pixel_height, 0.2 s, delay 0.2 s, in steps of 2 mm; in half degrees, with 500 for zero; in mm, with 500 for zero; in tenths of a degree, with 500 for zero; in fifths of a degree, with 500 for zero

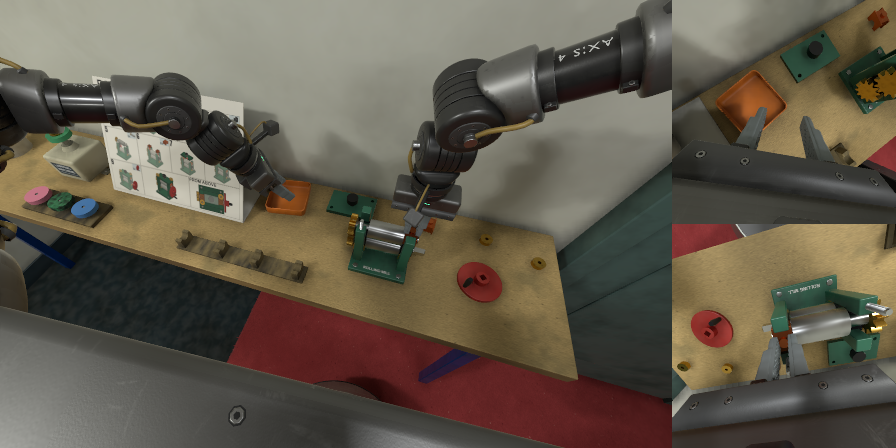R 160 481 337, 0 100 0, -96 0 28, 13. L -124 504 470, 44 87 24, 48 0 -88, 48. Base. Head 12 54. Camera 1485, 0 81 58, 100 0 0

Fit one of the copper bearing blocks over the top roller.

R413227502500500500515 L283187491 B500500500
